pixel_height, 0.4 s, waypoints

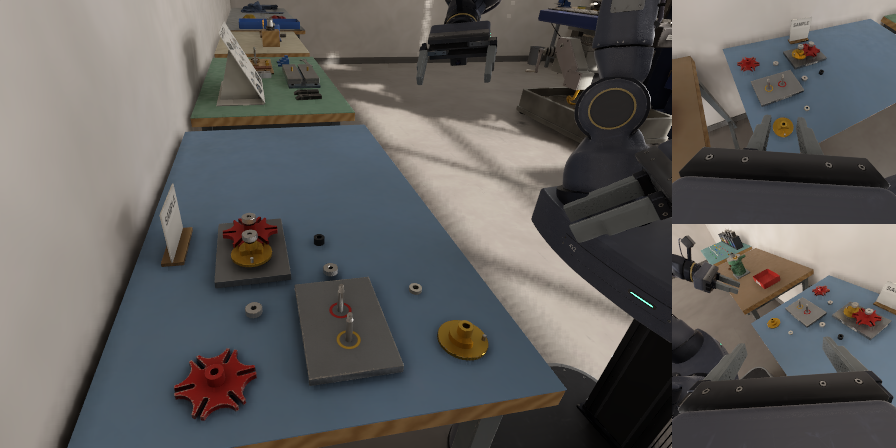R 221 158 776, -23 51 -83, -93 14 35, 110. L 279 228 381, -74 63 24, 31 0 95, 36. Camera 465, 1 53 85, 100 -2 0

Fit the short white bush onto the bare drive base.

R452075306 L540230203499444503500
